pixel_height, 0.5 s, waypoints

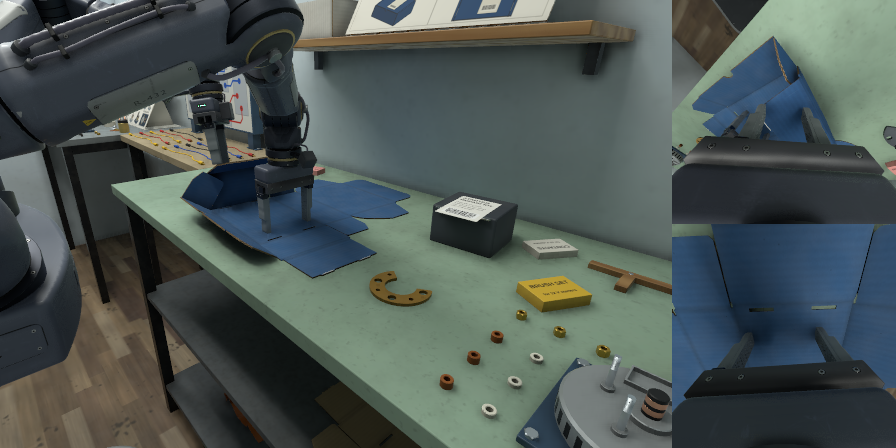R -100 300 752, 0 100 0, -75 0 -67, 89. L -253 191 845, 15 97 -18, -2 19 98, 52. Base. Camera 315, 0 38 93, 100 0 0

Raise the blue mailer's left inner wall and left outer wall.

R286224005500499500501 L206173104535568497538 B500500500
